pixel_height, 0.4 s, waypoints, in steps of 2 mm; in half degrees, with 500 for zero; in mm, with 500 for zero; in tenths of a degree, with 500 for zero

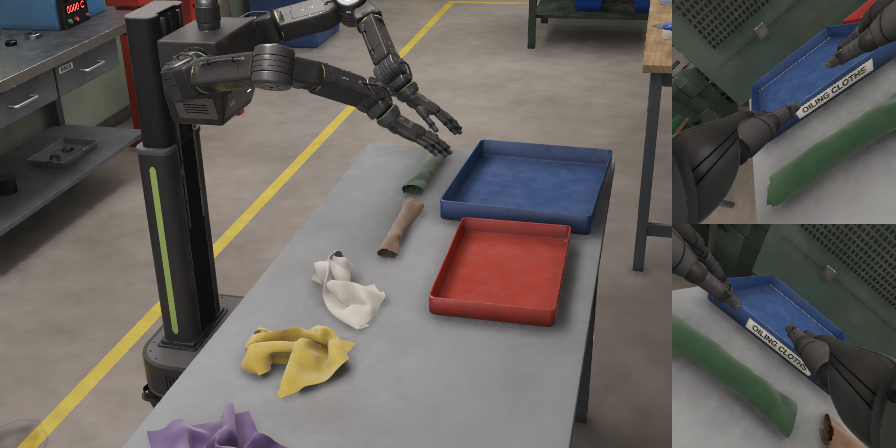R 158 860 2206, 11 99 10, 95 -7 -31, 25, tips 47 87 63, 22 121 81, 3 129 86, -15 122 82, -34 103 71. L 202 860 2344, 3 99 -14, -95 7 30, 33, tips 61 -72 73, 21 -113 90, 3 -121 92, -14 -119 85, -33 -103 72. Base. Camera 1757, -2 43 90, 100 5 0

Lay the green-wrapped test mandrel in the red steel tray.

R415155448t500500500i500499501m500500500r500499501l501500501 L428135448500500500548t454581531i497524515m500530513r503527516l510514514 B500500500
